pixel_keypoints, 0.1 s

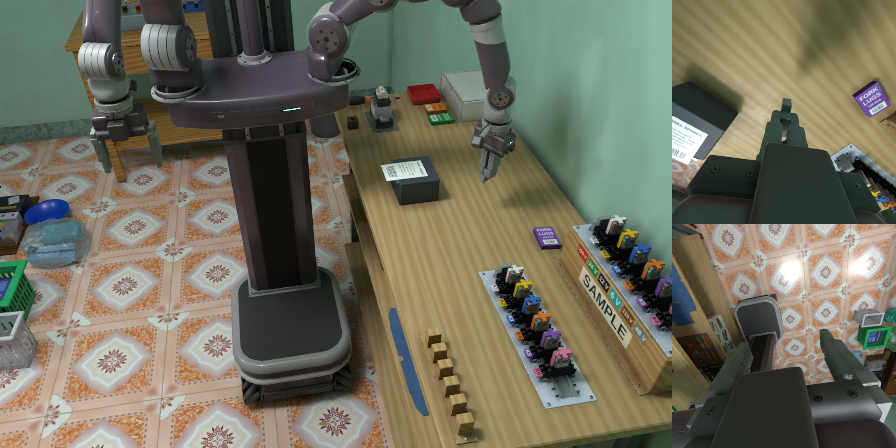R -424 -129 1192, 3 76 65, -99 13 -10, 94. L 393 -138 1467, 4 75 66, 62 50 -61, 11. Base. Camera 985, -3 -76 -65

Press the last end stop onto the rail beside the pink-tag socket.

R282331500325402500270411500 L659375463654440466649433463 B500500500
